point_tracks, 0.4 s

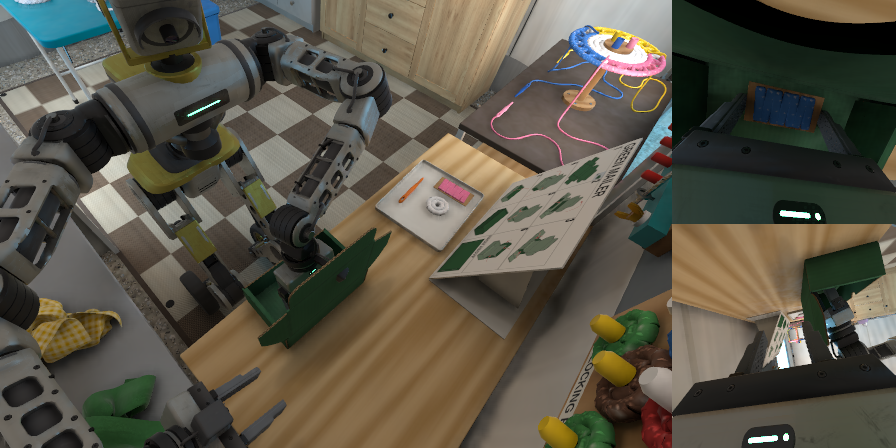R -104 245 484, 58 -15 80, -69 -61 39, 50. L -45 154 706, 14 72 68, -73 54 -43, 99. Base. Camera 687, 6 -57 -82
0: (184.9, 449.5, 0.388)
1: (277.9, 411.8, 0.470)
2: (248.6, 373.1, 0.497)
10: (302.3, 258.9, 0.624)
11: (291.8, 314.2, 0.681)
12: (334.3, 278.4, 0.731)
base: (0.000, 0.000, 0.000)

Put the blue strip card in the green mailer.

0: (184.9, 449.5, 0.388)
1: (277.9, 411.8, 0.470)
2: (248.6, 373.2, 0.498)
10: (302.3, 258.9, 0.624)
11: (289.7, 315.9, 0.678)
12: (336.1, 276.9, 0.734)
